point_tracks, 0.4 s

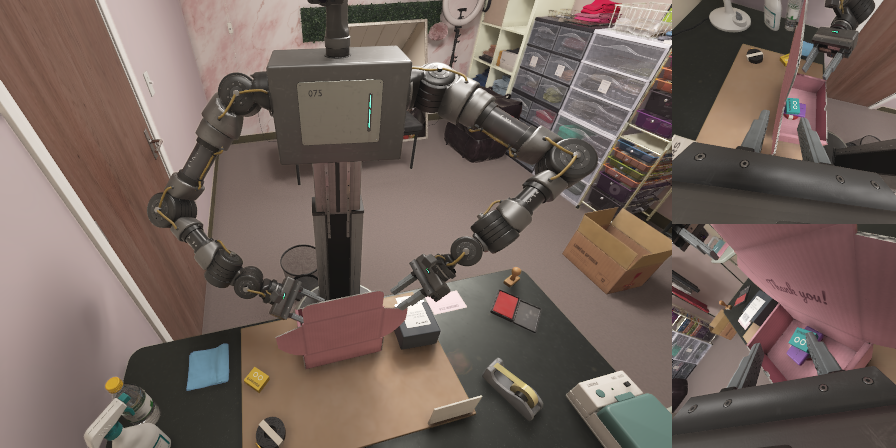R -59 253 929, 87 44 20, -34 85 -41, 59. L 167 194 842, -73 62 29, -23 -63 74, 40. Base. Camera 1709, -2 -76 -65
0: (277.0, 293.8, 0.905)
1: (319.5, 297.3, 0.945)
2: (309.5, 323.6, 0.913)
10: (436.0, 270.7, 0.807)
11: (394.2, 287.9, 0.865)
12: (402.9, 306.2, 0.820)
base: (0.000, 0.000, 0.000)

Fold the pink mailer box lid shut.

0: (256.7, 301.2, 0.876)
1: (302.6, 296.0, 0.907)
2: (295.2, 323.4, 0.904)
10: (436.0, 270.8, 0.807)
11: (394.2, 288.0, 0.865)
12: (402.9, 306.3, 0.820)
